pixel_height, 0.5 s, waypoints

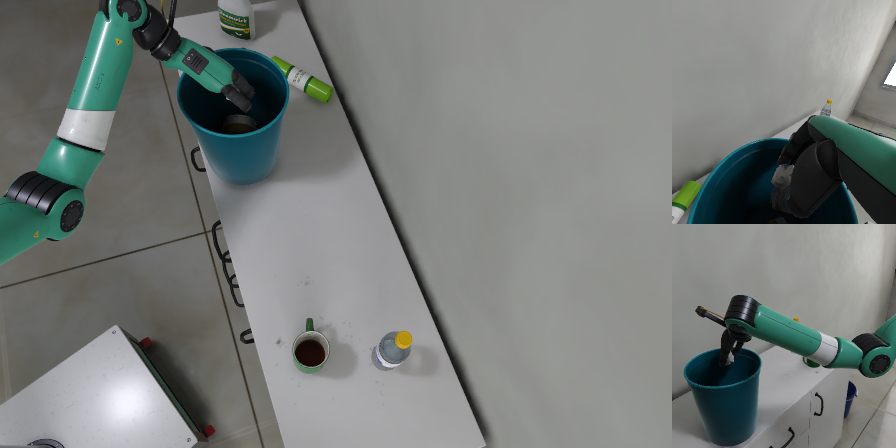R -135 870 705, 31 91 29, 75 -4 -66, 35, tips 22 28 153, 30 82 154, 6 86 154. Camera 1161, 8 91 41, 100 -9 0

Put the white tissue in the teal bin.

R239101211474487523485t500504499i500498500m500499500
